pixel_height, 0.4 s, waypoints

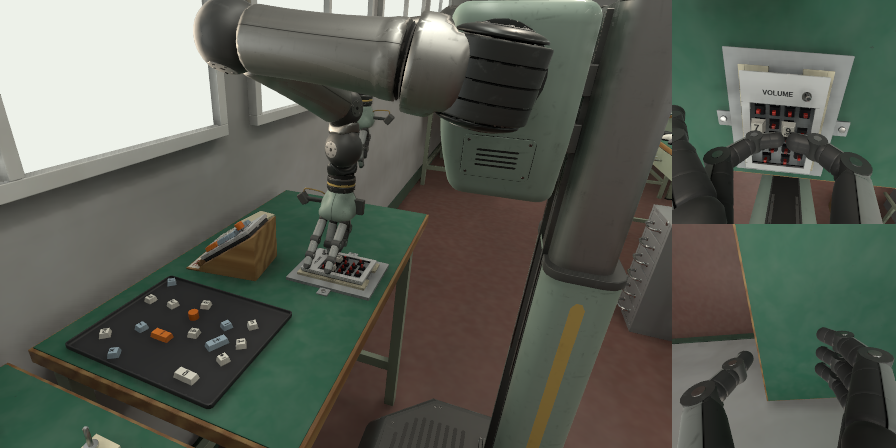R 75 307 1149, 1 100 0, -38 0 -92, 72, tips 0 -45 145, 23 44 147, 0 44 147, -23 44 147. L 13 431 794, -3 100 -5, 39 6 92, 1, tips 0 11 129, 23 -102 129, 0 -8 131, -23 -102 129. Base. Camera 479, 1 41 91, 100 -3 0

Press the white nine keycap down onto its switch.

R358156172t500500500i500500500m500500499r500501501 L336253043500500500499t500495499i500500500m500505498r500499500 B500500500
